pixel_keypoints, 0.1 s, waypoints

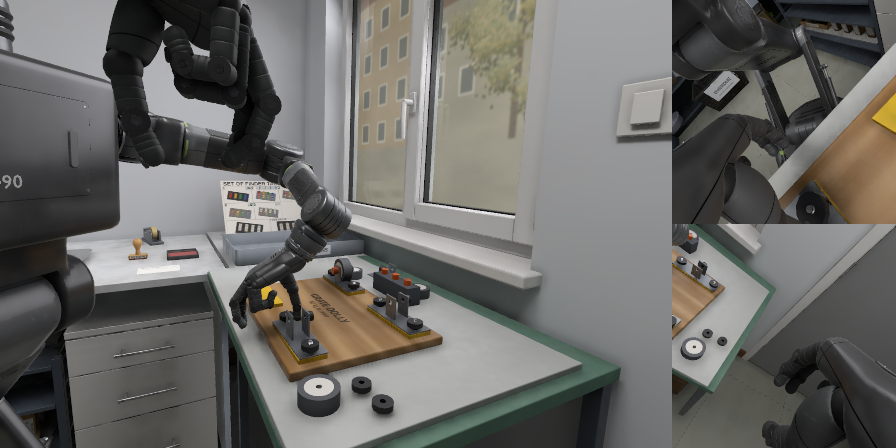R -99 -53 249, -2 99 15, 92 -4 39, 37, tips 15 21 124, 24 72 125, 6 73 125, -10 40 66, -22 39 59. L -126 174 663, -2 99 15, 98 -1 19, 85, tips 21 8 123, 24 -92 126, 7 -92 125, -10 -40 66, -22 -39 60. Base. Camera 335, 2 -99 -15

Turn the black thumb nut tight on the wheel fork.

R350121498315383503395388495t500500500i501499500m500499500r500500500l500500500 L420544493448636494393640497t492495500i500501500m500500500r500499499l501499500 B500500500
